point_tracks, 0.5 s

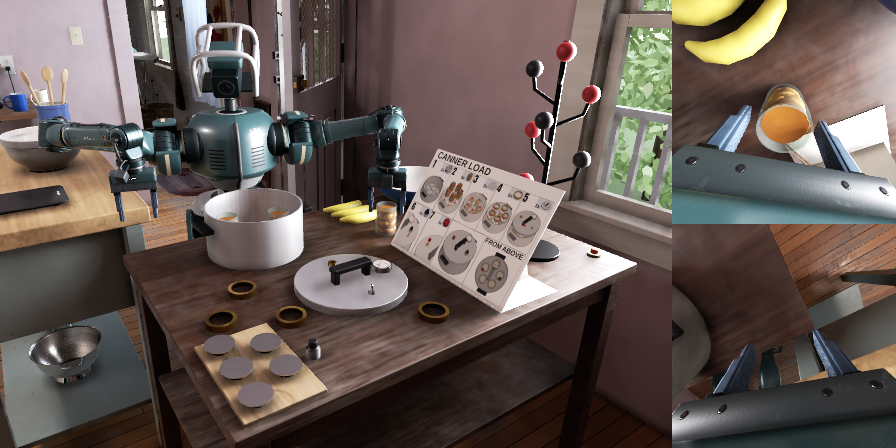R -520 -25 1377, -1 92 40, -95 12 -28, 72. L 150 -46 1552, 0 92 39, 99 5 -13, 80. Base. Camera 638, 0 -92 -39
0: (131.2, 169.8, 1.329)
1: (156.2, 211.6, 1.390)
2: (119.3, 215.4, 1.364)
10: (386.9, 168.6, 1.505)
11: (402.4, 208.2, 1.546)
12: (368.6, 206.6, 1.559)
base: (0.000, 0.000, 0.000)

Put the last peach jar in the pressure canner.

0: (131.2, 169.9, 1.329)
1: (156.2, 211.6, 1.390)
2: (119.4, 215.4, 1.364)
10: (386.6, 171.4, 1.509)
11: (397.5, 210.6, 1.551)
12: (372.8, 209.3, 1.560)
